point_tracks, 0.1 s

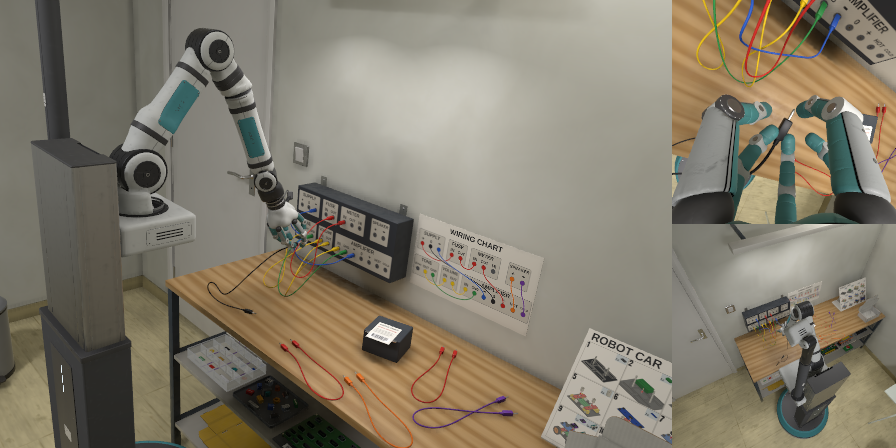R -141 58 1774, 28 79 55, 35 45 -82, 41, tips 0 -37 147, 35 -11 147, 22 30 147, -2 13 147, -11 -9 147. Base. Camera 1688, 9 -94 -34
0: (279.2, 211.5, 1.708)
1: (289.1, 236.4, 1.799)
2: (294.4, 245.5, 1.748)
3: (0.000, -0.037, 0.147)
4: (0.035, -0.011, 0.147)
5: (0.022, 0.030, 0.147)
6: (-0.002, 0.013, 0.147)
7: (-0.011, -0.009, 0.147)
base: (0.000, 0.000, 0.000)

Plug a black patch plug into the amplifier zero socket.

0: (284.5, 226.5, 1.718)
1: (295.6, 252.5, 1.799)
2: (298.3, 259.6, 1.760)
6: (-0.005, 0.003, 0.144)
7: (-0.006, 0.000, 0.144)
